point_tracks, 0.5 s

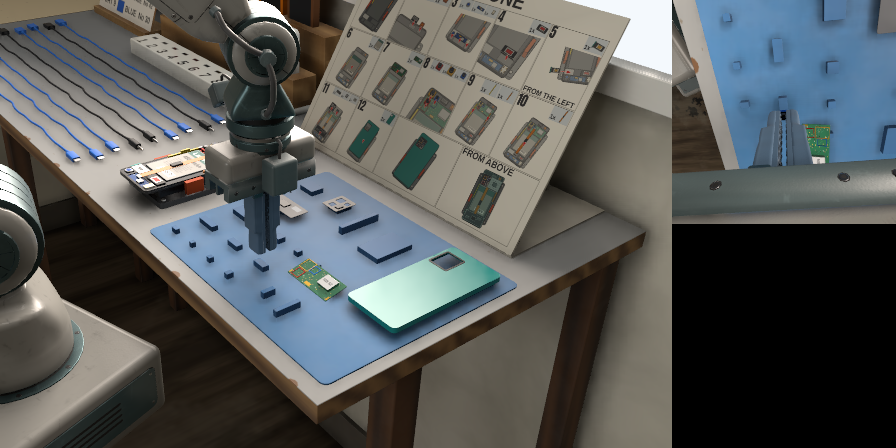R -82 17 894, -3 86 51, 78 -30 55, 4. Camera 509, 3 -86 -50
0: (259.6, 140.0, 0.833)
1: (252.8, 241.7, 0.887)
2: (270.6, 235.1, 0.900)

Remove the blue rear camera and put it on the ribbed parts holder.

0: (259.4, 149.6, 0.839)
1: (254.1, 249.5, 0.894)
2: (269.0, 244.0, 0.905)
